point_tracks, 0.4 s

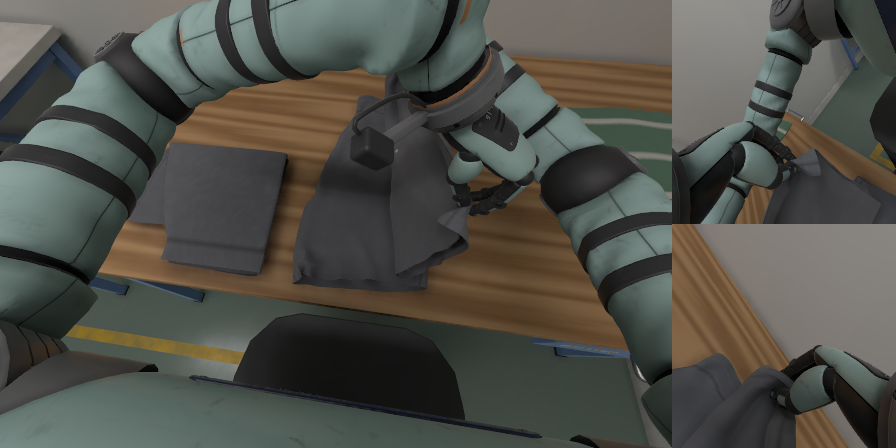R 140 -310 565, 13 29 95, 4 -96 29, 0, tips 15 36 103, 18 49 105, 4 48 105. L 142 -25 294, 7 44 90, -95 -25 19, 0, tips 15 -37 103, 19 -48 106, 3 -44 104. Base. Head 8 55. Camera 1302, -2 -42 -91
0: (409.4, 15.0, 0.451)
1: (402.4, 77.6, 0.562)
2: (402.1, 69.9, 0.568)
3: (0.015, 0.036, 0.103)
4: (0.018, 0.049, 0.105)
5: (0.004, 0.048, 0.105)
10: (530.5, 110.3, 0.186)
11: (456.9, 197.9, 0.296)
12: (476.2, 202.1, 0.292)
13: (0.015, -0.037, 0.103)
14: (0.019, -0.048, 0.106)
15: (0.003, -0.044, 0.104)
base: (0.000, 0.000, 0.000)
head: (0.140, 0.962)

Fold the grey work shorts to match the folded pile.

0: (416.6, 14.0, 0.448)
1: (408.1, 77.2, 0.558)
2: (407.7, 69.5, 0.564)
3: (0.016, 0.061, 0.088)
4: (0.017, 0.030, 0.096)
5: (0.004, 0.039, 0.100)
10: (574.6, 114.8, 0.183)
11: (482.5, 201.0, 0.293)
12: (502.3, 205.2, 0.290)
13: (0.017, -0.062, 0.088)
14: (0.016, -0.026, 0.095)
15: (0.004, -0.037, 0.100)
